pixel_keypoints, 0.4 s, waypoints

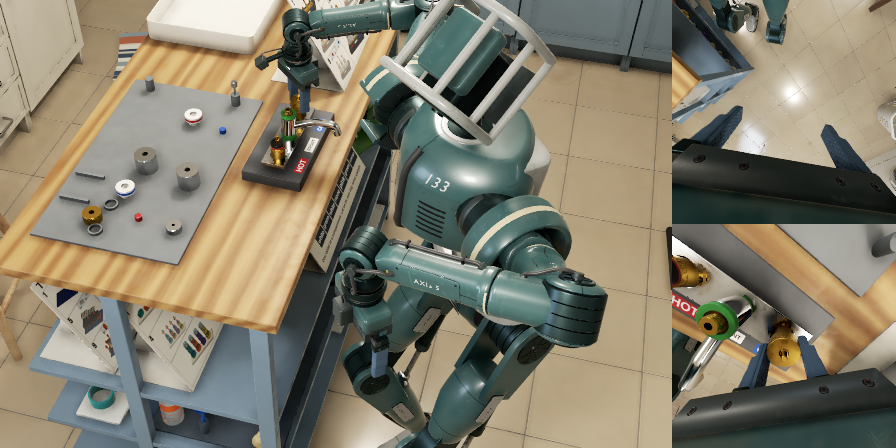R -85 -284 2250, 1 70 71, -53 -60 60, 40. L 41 188 1543, 0 70 71, 41 65 -64, 110. Base. Camera 1485, 0 -70 -71

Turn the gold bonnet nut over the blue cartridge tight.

R461254500458327501466307500 L526600500 B500500500
